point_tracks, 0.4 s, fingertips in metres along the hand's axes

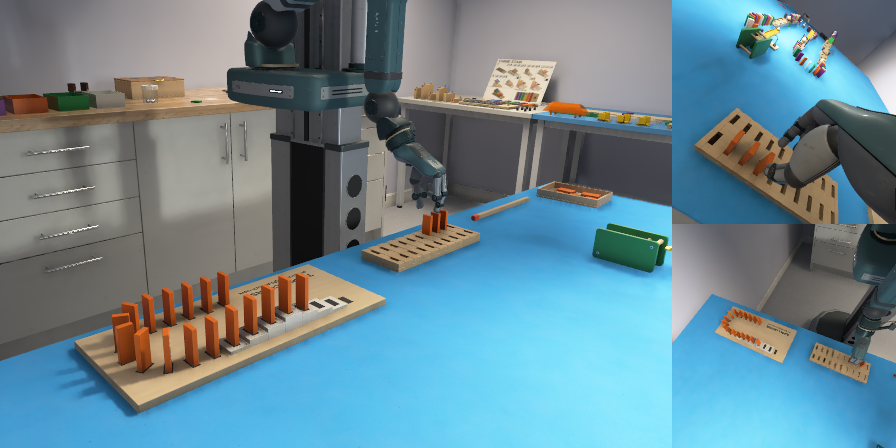R 200 -41 1247, 7 93 37, 69 23 -69, 16, tips 15 25 124, 16 69 126, 6 44 74. Base. Camera 433, 2 -95 -31
0: (427.0, 150.1, 1.202)
1: (420.7, 202.3, 1.259)
2: (434.1, 205.7, 1.234)
3 thumb: (0.015, 0.025, 0.124)
4 index: (0.016, 0.069, 0.126)
5 middle: (0.006, 0.044, 0.074)
base: (0.000, 0.000, 0.000)

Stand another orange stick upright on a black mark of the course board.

0: (426.2, 161.5, 1.209)
1: (420.1, 212.8, 1.267)
2: (433.4, 216.4, 1.242)
4 index: (0.016, 0.068, 0.125)
